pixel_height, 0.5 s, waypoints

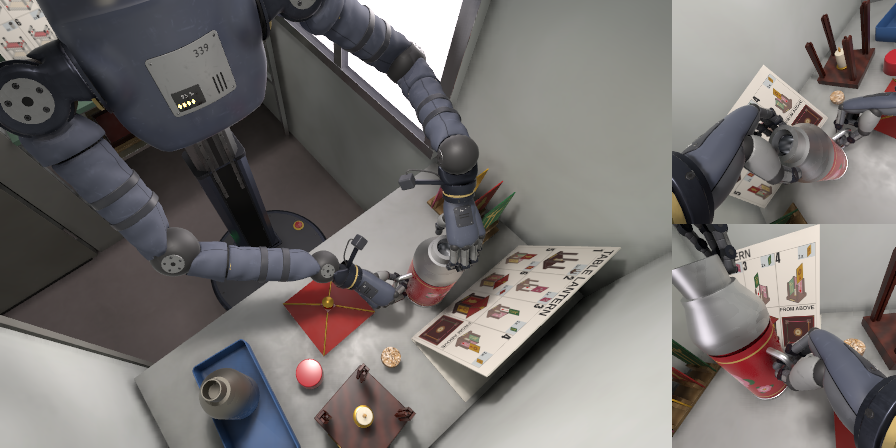R 142 950 318, 63 64 44, 57 0 -82, 0, tips 15 42 124, 24 50 125, 6 50 125, -10 41 61, -21 40 55. L 221 801 341, 0 100 1, -23 -1 97, 68, tips 15 -5 124, 21 -88 125, 4 -88 125, -13 -89 122, -28 -91 109. Base. Camera 1064, -2 89 45, 100 2 0

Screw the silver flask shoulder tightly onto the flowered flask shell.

R401279114500500500500t500503499i499497499m500499499r500500500l500500500 L445247262500379499501t500500500i500500500m500500500r500500500l500500500 B500500500
